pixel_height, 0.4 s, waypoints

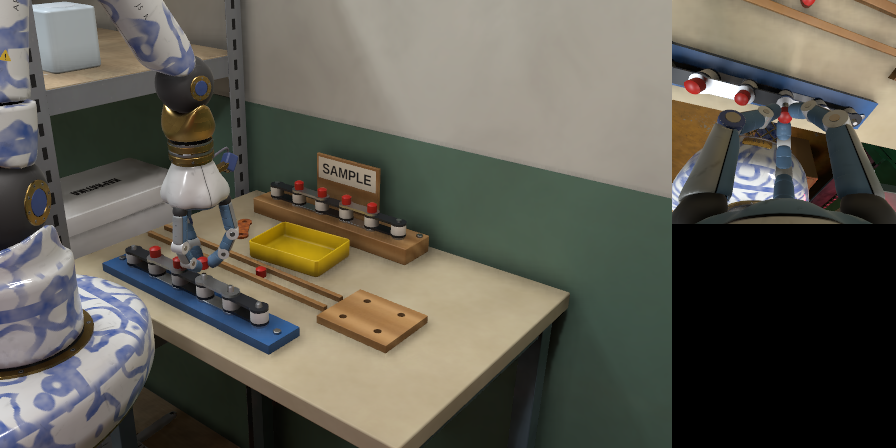R -189 459 924, 1 100 3, 59 1 -81, 11, tips 0 -12 146, 12 7 146, -12 7 145. Base. Camera 536, 0 40 92, 100 0 0

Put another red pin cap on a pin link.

R201262071503500500489t500515492i481488487m520491488 B500500500
